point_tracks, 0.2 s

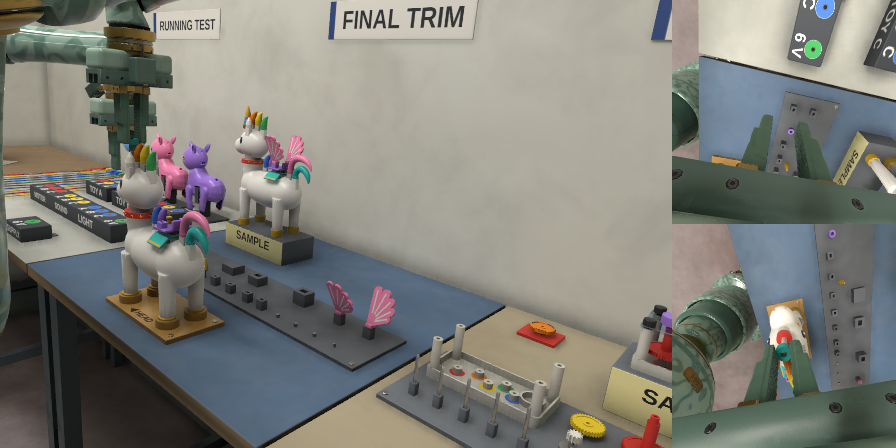R -309 -134 779, -8 97 24, 66 -13 74, 15. L -413 -120 1006, -8 96 25, 67 -13 73, 25. Base. Camera 355, 8 -96 -25
0: (129.4, 51.6, 0.749)
1: (119.9, 134.6, 0.766)
2: (142.0, 134.4, 0.791)
10: (122.6, 99.1, 0.976)
11: (135.2, 161.3, 1.022)
12: (112.7, 162.4, 0.990)
base: (0.000, 0.000, 0.000)

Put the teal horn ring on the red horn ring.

0: (129.4, 57.2, 0.751)
1: (124.9, 139.8, 0.773)
2: (137.4, 139.6, 0.788)
